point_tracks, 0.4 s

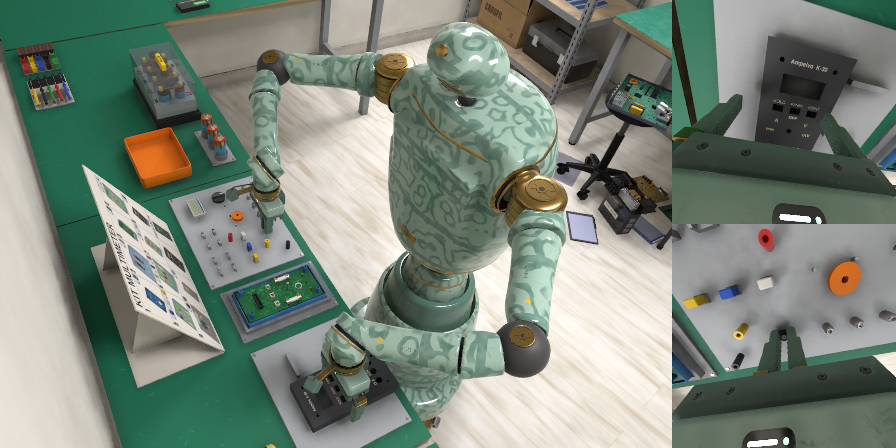R -181 7 1513, -8 68 73, -48 -67 57, 10. L 10 342 1183, -8 67 73, -48 -67 57, 110. Base. Camera 1953, 8 -67 -73
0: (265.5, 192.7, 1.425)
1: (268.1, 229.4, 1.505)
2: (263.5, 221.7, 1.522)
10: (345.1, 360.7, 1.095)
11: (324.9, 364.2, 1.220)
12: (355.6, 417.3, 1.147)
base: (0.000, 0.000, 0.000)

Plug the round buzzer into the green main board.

0: (266.1, 185.4, 1.400)
1: (268.0, 221.8, 1.482)
2: (264.8, 216.6, 1.493)
10: (345.1, 360.6, 1.095)
11: (324.9, 364.3, 1.220)
12: (355.6, 417.3, 1.146)
